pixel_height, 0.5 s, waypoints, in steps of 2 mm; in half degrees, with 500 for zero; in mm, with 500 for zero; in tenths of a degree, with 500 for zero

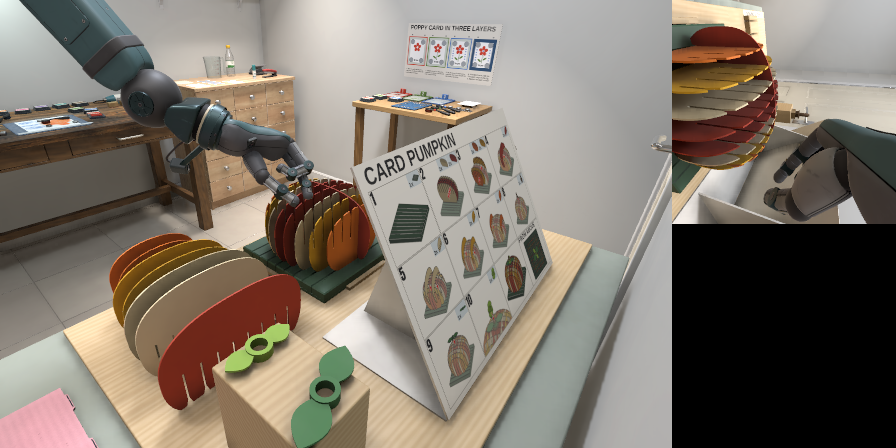R -52 227 514, 58 64 -50, 73 -12 68, 3, tips 15 34 124, 16 59 126, 7 44 74. Base. Camera 1246, 1 47 88, 100 -1 0

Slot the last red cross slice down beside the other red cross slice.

R298193510500500500501t500499501i500500500m500500499 B515500479
